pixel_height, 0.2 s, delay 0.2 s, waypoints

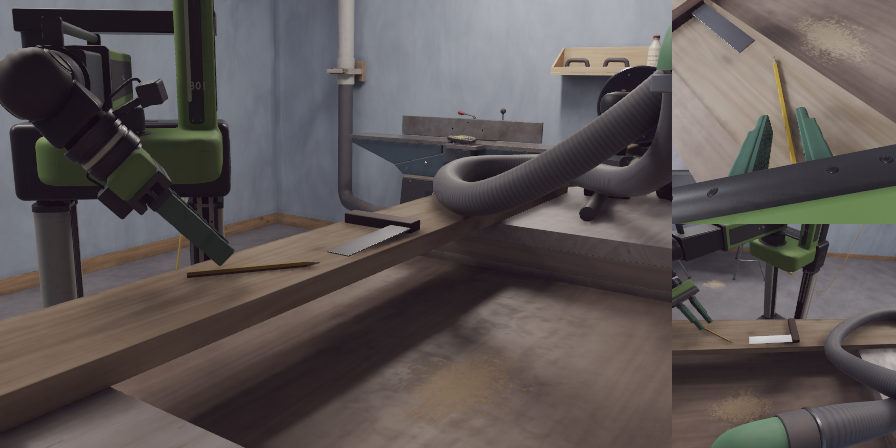R -137 199 752, 66 72 22, 32 0 -95, 30. Camera 346, 0 22 98, 100 0 0

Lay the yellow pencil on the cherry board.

R214203198500498500500
